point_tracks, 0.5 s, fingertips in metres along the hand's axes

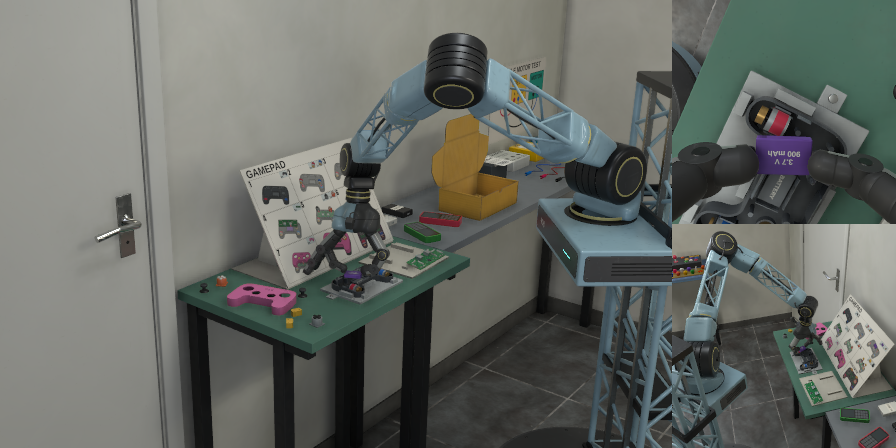R 43 119 2123, -5 98 17, -96 -10 25, 33, tips 0 -30 158, 30 108 169, 0 27 160, -30 109 169. Camera 1683, 1 -94 -34
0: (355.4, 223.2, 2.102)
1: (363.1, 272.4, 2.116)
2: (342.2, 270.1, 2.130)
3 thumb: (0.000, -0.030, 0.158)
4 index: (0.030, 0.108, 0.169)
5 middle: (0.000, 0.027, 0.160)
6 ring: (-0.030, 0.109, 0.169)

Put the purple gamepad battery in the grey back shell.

0: (352.6, 219.6, 2.131)
1: (363.7, 264.5, 2.167)
2: (351.8, 268.2, 2.145)
3 thumb: (0.000, -0.028, 0.157)
5 middle: (0.000, 0.025, 0.159)
6 ring: (-0.030, 0.108, 0.169)
